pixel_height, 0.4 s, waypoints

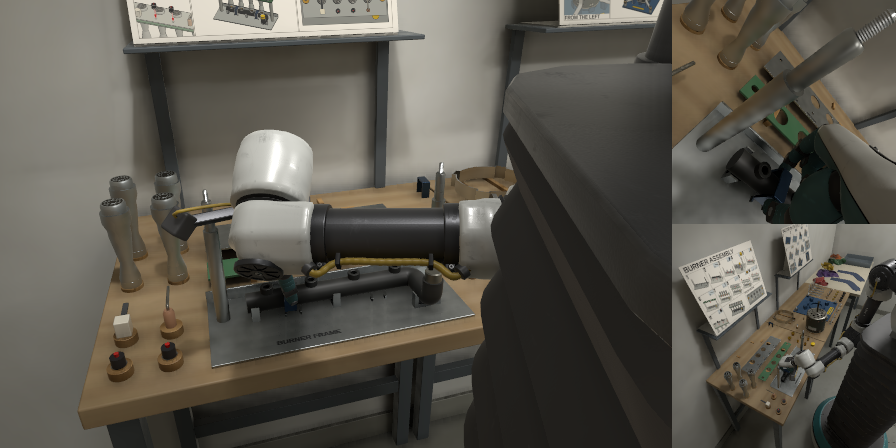R -70 354 543, 19 98 6, -27 0 96, 17, tips 17 25 124, 16 68 125, 6 45 63, -10 43 55, -22 41 50. Base. Camera 393, -1 44 90, 100 2 0

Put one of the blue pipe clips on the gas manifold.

R289287035500498500485t501522493i502479493m500500500r500500500l501499501 B500500500
